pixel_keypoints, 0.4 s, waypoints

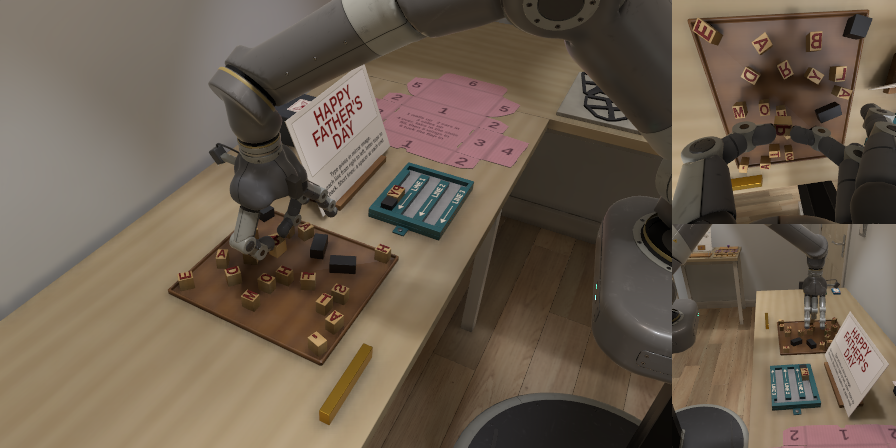R -96 25 931, 5 73 68, 60 -57 56, 16, tips 0 -22 158, 30 106 171, 0 18 160, -30 106 170. Camera 697, 0 -78 -63

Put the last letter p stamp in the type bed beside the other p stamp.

R487392574492480574503473557t500502499i500500500m500497499r500500500
